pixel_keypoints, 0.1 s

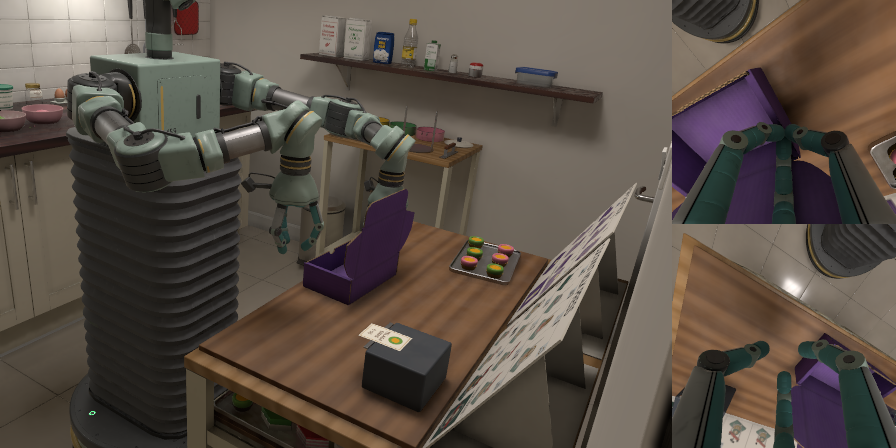R -90 37 1177, -8 93 37, 53 -27 81, 38, tips 0 -28 147, 23 14 147, -23 14 147. L 114 44 1416, -9 93 36, 53 -27 81, 1, tips 0 10 146, 8 -3 144, -6 -4 144. Base. Camera 1454, 8 -93 -37

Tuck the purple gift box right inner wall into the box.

R458443500445534498464520502t500499500i500501501m500501500 L552456500549524503543528498t500502501i503497504m494497505 B500500500
